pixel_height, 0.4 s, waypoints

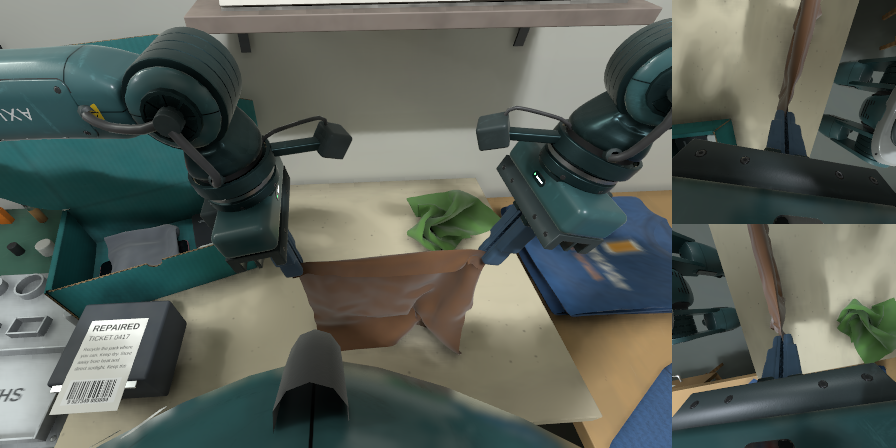R 182 302 229, -24 97 -1, -5 0 100, 2. L -51 305 215, 23 97 2, 6 0 -100, 2. Base. Head -3 48. Camera 499, 0 74 67, 100 0 0

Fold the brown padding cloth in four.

R478246173500500500499 L293257170500500500501
